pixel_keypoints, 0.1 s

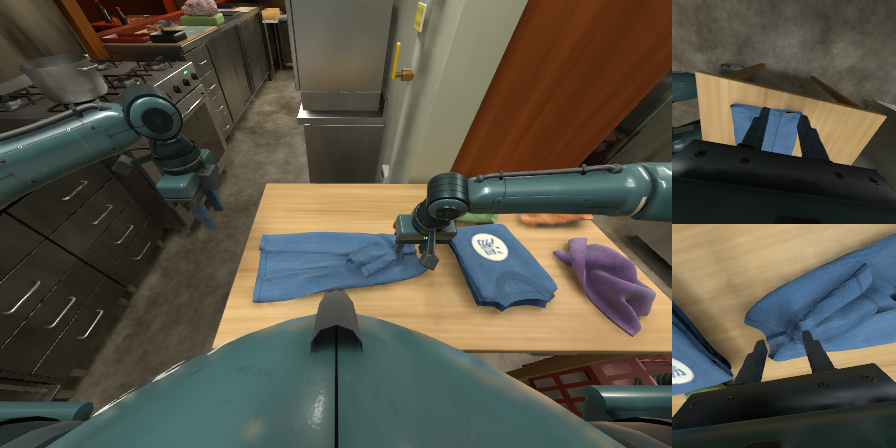R 180 59 545, 0 50 87, -100 0 0, 50. L -261 -21 475, 0 66 75, 0 -75 66, 40. Base. Head 0 49. Camera 1306, 0 -66 -75

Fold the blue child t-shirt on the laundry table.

R596495460590533468564532468 L349412500 B500500500 E500500
